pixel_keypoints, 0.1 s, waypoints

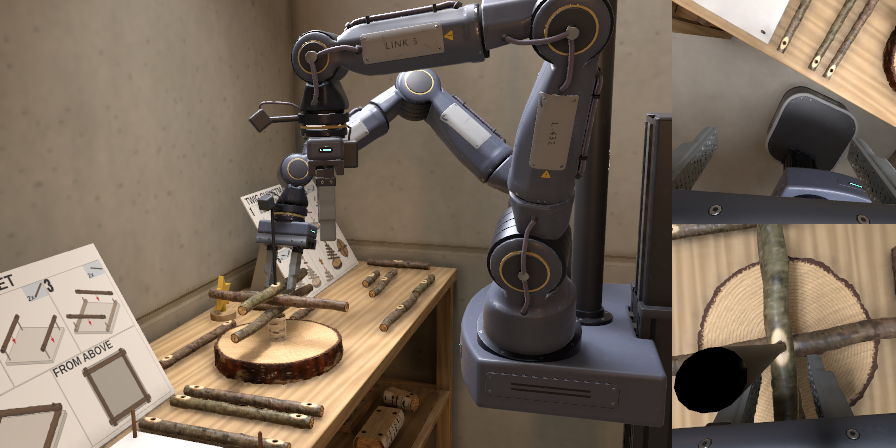R -109 116 1376, -12 98 -14, -91 -6 40, 38. L -13 -2 976, 3 98 20, -4 -20 98, 110. Base. Camera 535, -2 -98 -20

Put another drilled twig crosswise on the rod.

R457472510462563510436559510 L487368500 B500500500
